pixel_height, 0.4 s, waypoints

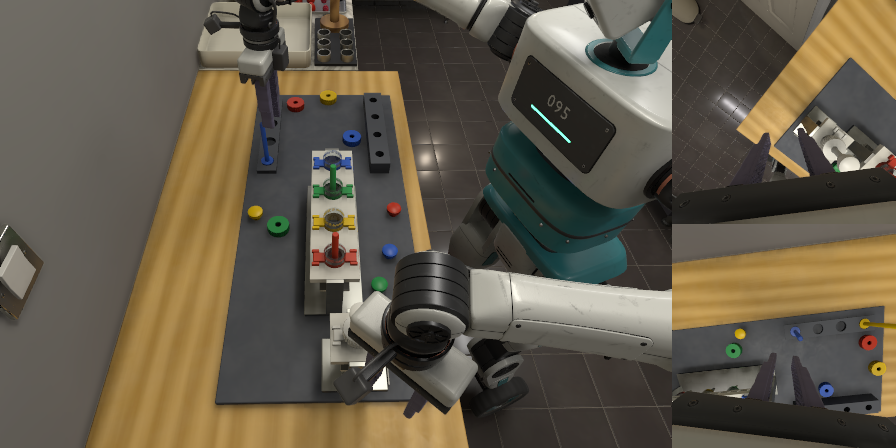R -126 589 741, 1 100 0, 24 0 97, 28. L 85 582 176, 0 100 0, -76 0 65, 50. Base. Camera 777, 1 79 61, 100 -2 0

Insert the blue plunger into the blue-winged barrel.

R260113164500500501500 L392390195
